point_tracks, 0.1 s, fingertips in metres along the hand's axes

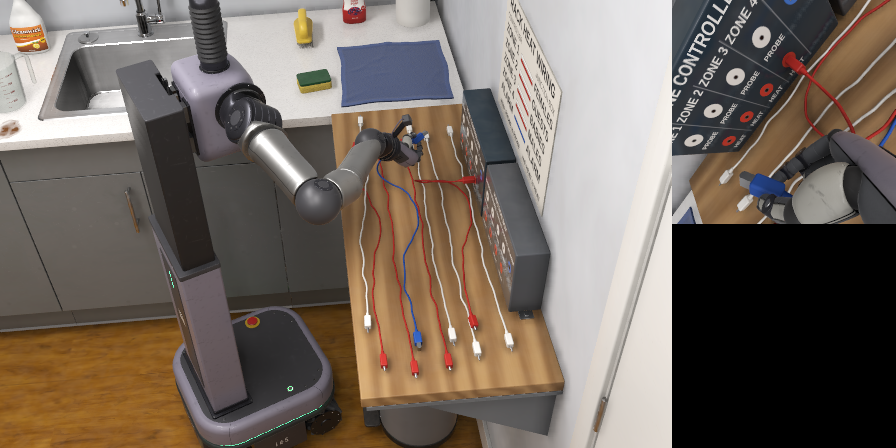R 196 -205 2008, 32 -54 78, 54 78 32, 4, tips 13 28 104, 13 52 105, 6 38 53, -9 35 48. Base. Camera 1328, -5 -73 -68
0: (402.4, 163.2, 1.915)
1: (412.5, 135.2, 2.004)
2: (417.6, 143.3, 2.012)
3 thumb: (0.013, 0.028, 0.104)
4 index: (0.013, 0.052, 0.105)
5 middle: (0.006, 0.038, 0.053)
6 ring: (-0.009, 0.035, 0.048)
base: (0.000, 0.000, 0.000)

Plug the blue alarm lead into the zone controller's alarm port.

0: (401.7, 175.8, 1.896)
1: (419.3, 145.5, 1.974)
2: (422.0, 152.6, 1.983)
3 thumb: (0.013, 0.036, 0.102)
4 index: (0.014, 0.045, 0.103)
